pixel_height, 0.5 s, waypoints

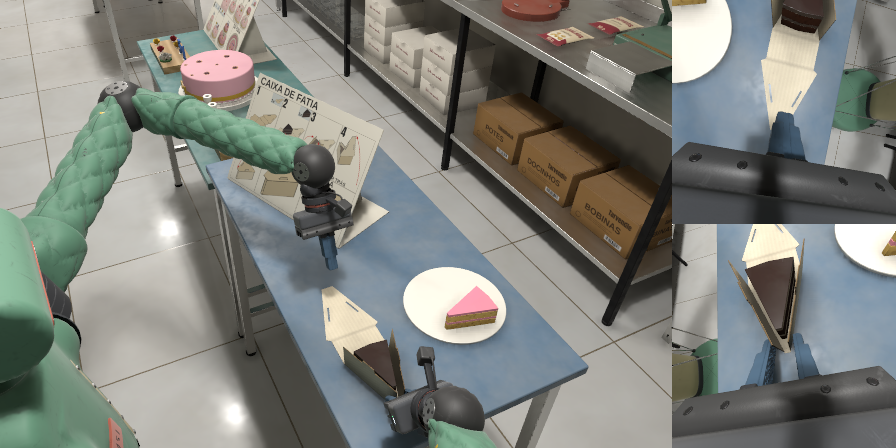R 111 925 604, -28 73 62, 91 0 41, 25. L -13 856 883, 17 91 -39, -91 0 -41, 0. Camera 960, 0 65 76, 100 0 0

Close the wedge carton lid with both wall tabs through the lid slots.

R399398035500500500499 L325260087487500494500
